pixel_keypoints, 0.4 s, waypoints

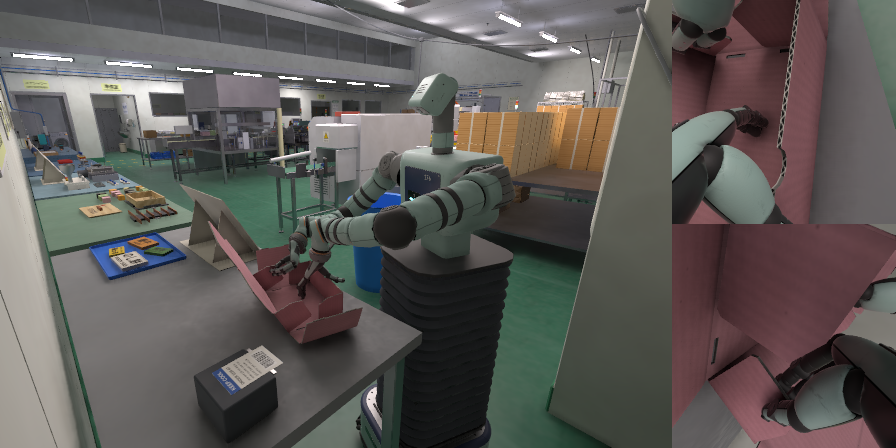R -200 152 1065, -84 50 -21, 45 43 -78, 0, tips 13 34 105, 18 46 105, 3 44 106. L -36 206 1014, 46 87 17, 86 -39 -32, 81, tips 13 31 89, 18 -110 90, 4 -110 91. Base. Camera 545, -1 -95 -31

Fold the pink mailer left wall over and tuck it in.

R471542505438566508441574501t501513495i499493497m501496498 L468553502501594500475610501t498500500i500500499m500493497 B500500500
